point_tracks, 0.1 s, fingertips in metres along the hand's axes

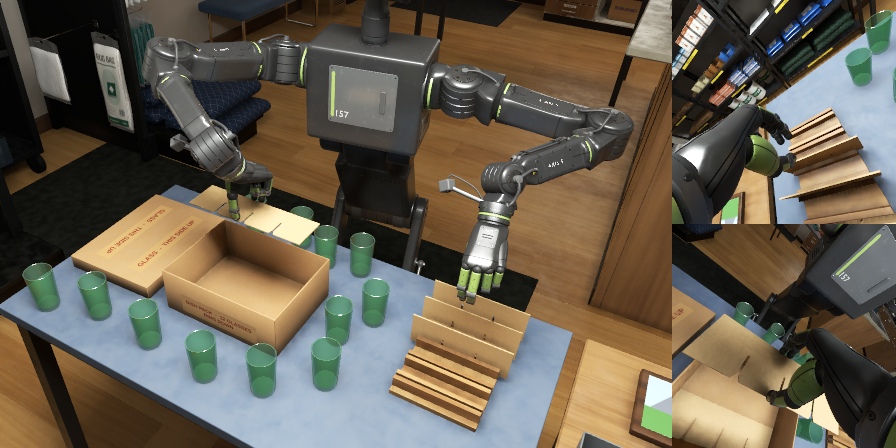R -189 -41 1275, -2 79 61, 49 -53 70, 62, tips 15 8 125, 24 84 125, 6 86 125, -10 42 58, -22 40 53. L 257 129 1152, -2 84 54, 38 -49 78, 20, tips 15 -29 124, 24 -64 125, 6 -65 125, -10 -40 66, -22 -39 60. Base. Camera 981, 3 -80 -60
0: (242.3, 155.5, 1.201)
1: (234.8, 213.8, 1.246)
2: (257.4, 194.5, 1.303)
3 thumb: (0.015, 0.008, 0.125)
4 index: (0.024, 0.084, 0.125)
5 middle: (0.006, 0.086, 0.125)
6 ring: (-0.010, 0.042, 0.058)
7 little: (-0.022, 0.040, 0.053)
10: (477.8, 238.3, 1.087)
11: (470.6, 283.9, 1.168)
12: (466.4, 296.0, 1.136)
13 thumb: (0.015, -0.029, 0.124)
14 index: (0.024, -0.064, 0.125)
15 middle: (0.006, -0.065, 0.125)
16 ring: (-0.010, -0.040, 0.066)
17 little: (-0.022, -0.039, 0.060)
base: (0.000, 0.000, 0.000)

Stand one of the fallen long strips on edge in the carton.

0: (244.1, 146.4, 1.191)
1: (235.2, 205.4, 1.233)
2: (257.0, 188.5, 1.290)
3 thumb: (0.015, 0.011, 0.125)
4 index: (0.024, 0.083, 0.125)
5 middle: (0.006, 0.084, 0.125)
6 ring: (-0.010, 0.041, 0.059)
7 little: (-0.022, 0.041, 0.052)
10: (478.1, 230.7, 1.079)
11: (470.4, 276.8, 1.160)
12: (466.1, 288.8, 1.129)
13 thumb: (0.015, -0.030, 0.124)
17 little: (-0.021, -0.039, 0.060)
